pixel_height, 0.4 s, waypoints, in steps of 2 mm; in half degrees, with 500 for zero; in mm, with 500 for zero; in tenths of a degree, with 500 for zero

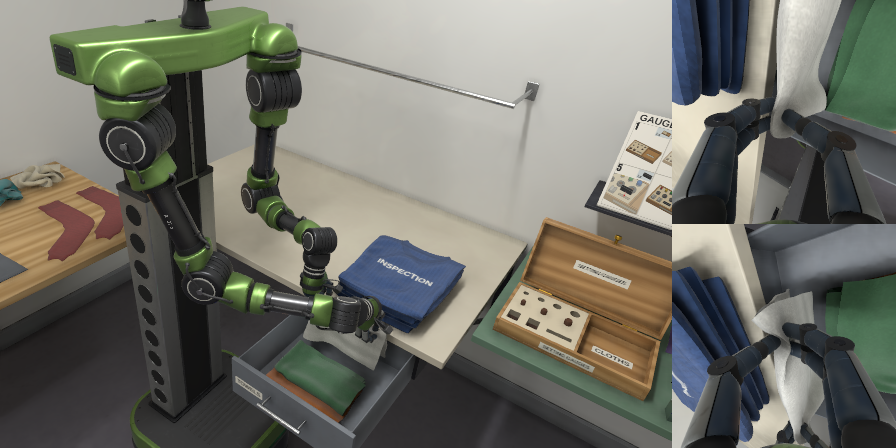R 189 1024 1062, 25 91 34, -60 42 -68, 1, tips 0 -11 144, 12 6 145, -12 7 145. L 40 1012 1164, 23 91 35, -43 42 -80, 5, tips 0 6 143, 12 -15 147, -12 -16 146. Base. Camera 1854, 4 53 84, 100 -8 0

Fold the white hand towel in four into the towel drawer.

R365345400499500500499t500515492i500489495m500488495 L313314406498500501495t500488494i500515494m500510496 B500500500
